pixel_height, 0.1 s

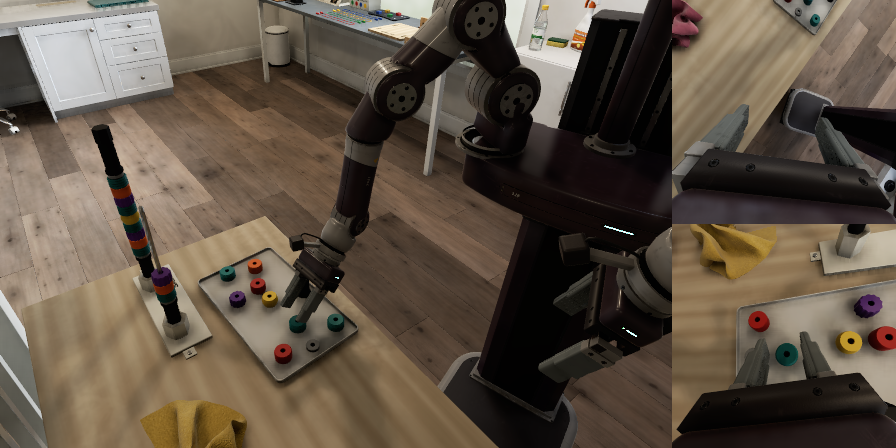R -85 700 644, -51 74 -44, -65 0 76, 44. L 277 436 358, -29 92 28, 47 -12 87, 94. Base. Camera 763, 0 60 80, 100 0 0

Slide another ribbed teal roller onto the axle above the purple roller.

R295315042 L561334327 B500500500
